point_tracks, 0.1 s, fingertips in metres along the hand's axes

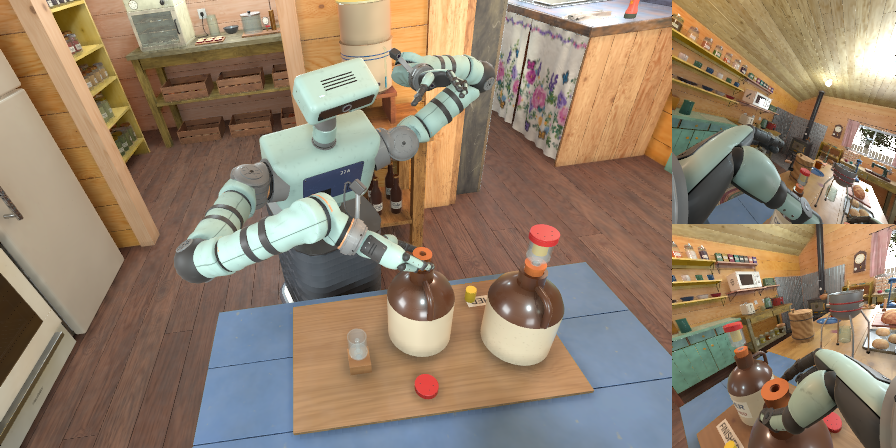R 150 61 680, 79 18 59, 43 51 -74, 24, tips 15 15 104, 14 64 105, 5 37 54. L 218 -275 821, -26 78 -57, -85 9 51, 81, tips 13 10 103, 18 -89 104, 3 -89 105. Camera 693, -10 -79 -60
0: (369.7, 247.1, 0.609)
1: (411.9, 250.0, 0.696)
2: (426.5, 264.2, 0.664)
3 thumb: (0.015, 0.015, 0.104)
4 index: (0.014, 0.064, 0.105)
5 middle: (0.005, 0.037, 0.054)
10: (441.7, 65.1, 0.889)
11: (413.7, 101.4, 0.847)
12: (460.0, 89.2, 0.795)
13 thumb: (0.013, 0.010, 0.103)
14 index: (0.018, -0.089, 0.104)
15 middle: (0.003, -0.089, 0.105)

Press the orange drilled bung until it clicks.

0: (369.7, 247.3, 0.609)
1: (411.7, 250.0, 0.697)
2: (426.8, 264.5, 0.663)
3 thumb: (0.013, 0.014, 0.104)
4 index: (0.013, 0.066, 0.105)
5 middle: (0.005, 0.036, 0.060)
10: (441.7, 65.2, 0.889)
11: (413.8, 101.5, 0.847)
12: (460.1, 89.2, 0.795)
